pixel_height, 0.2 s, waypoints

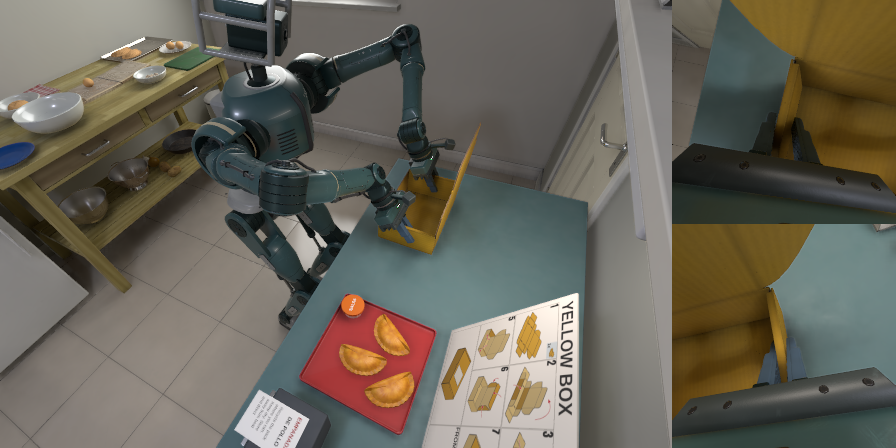R 154 712 606, 51 81 -28, -48 0 -88, 9. L 264 712 815, 42 90 -9, -45 12 -88, 23. Base. Camera 755, -5 73 68, 100 7 0

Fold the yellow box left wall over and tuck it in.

R410235044500499499491 L434185034508499500490 B500500500
